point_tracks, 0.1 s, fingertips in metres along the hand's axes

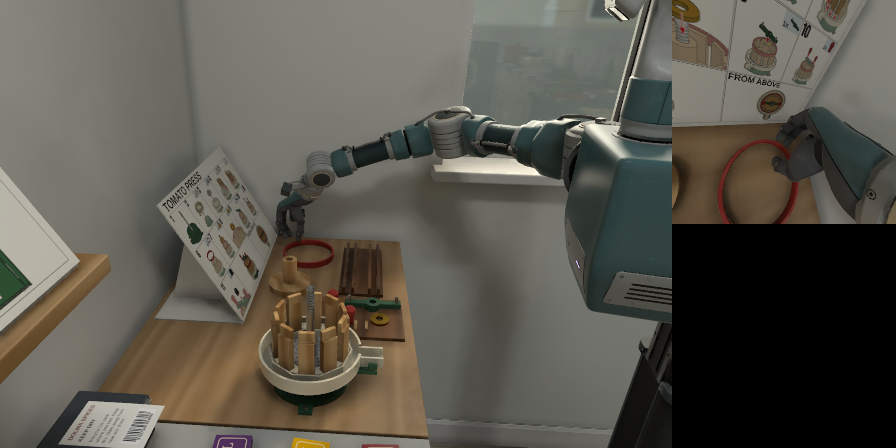R -117 29 1272, 5 92 38, -76 -21 62, 24, tips 15 27 124, 24 66 125, 6 66 126, -10 40 66, -22 39 59. Base. Camera 609, 2 -91 -42
0: (287.9, 191.8, 1.226)
1: (297.5, 235.7, 1.258)
2: (286.1, 231.9, 1.286)
3 thumb: (0.015, 0.027, 0.124)
4 index: (0.024, 0.066, 0.125)
5 middle: (0.006, 0.066, 0.126)
6 ring: (-0.010, 0.040, 0.066)
7 little: (-0.022, 0.039, 0.059)
base: (0.000, 0.000, 0.000)

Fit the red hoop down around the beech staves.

0: (287.1, 191.8, 1.249)
1: (295.3, 235.4, 1.279)
2: (284.9, 231.3, 1.308)
7 little: (-0.021, 0.039, 0.059)
